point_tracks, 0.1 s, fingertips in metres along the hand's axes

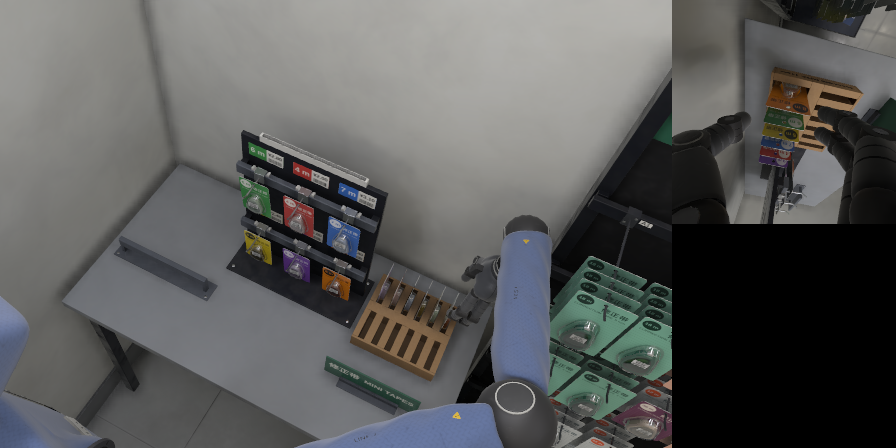R 310 175 1558, -32 40 86, -31 81 -49, 87, tips 0 -55 177, 15 54 178, -15 54 178. Base. Camera 1533, 8 -56 -82
0: (487.6, 278.5, 1.455)
1: (466.4, 275.8, 1.584)
2: (457.1, 313.7, 1.531)
3 thumb: (0.000, -0.055, 0.177)
4 index: (0.015, 0.054, 0.178)
5 middle: (-0.015, 0.054, 0.178)
base: (0.000, 0.000, 0.000)

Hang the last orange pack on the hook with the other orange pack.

0: (486.7, 279.4, 1.456)
1: (465.9, 276.5, 1.586)
2: (456.7, 314.6, 1.534)
5 middle: (-0.015, 0.055, 0.178)
